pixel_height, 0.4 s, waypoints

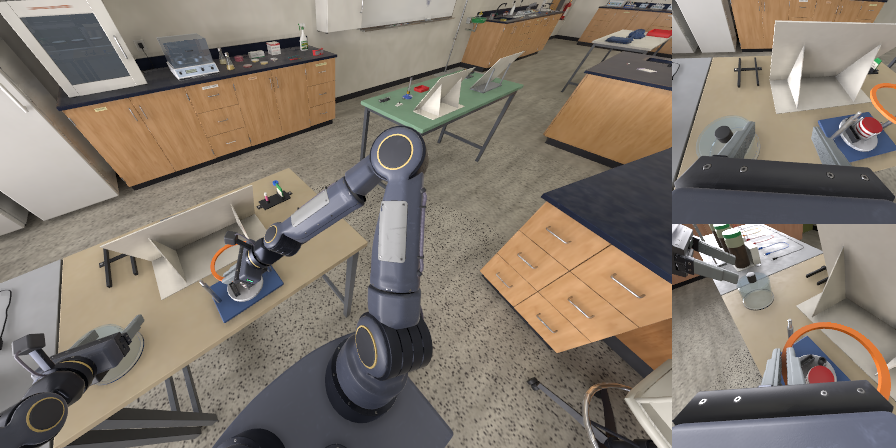R -297 562 298, -77 62 -11, -14 1 99, 7. L -503 543 158, -32 57 76, 92 0 39, 81. Base. Head -37 49. Camera 743, 0 75 66, 100 0 0

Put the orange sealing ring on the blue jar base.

R236293086500500500493 L115328200 B500500500 E500500
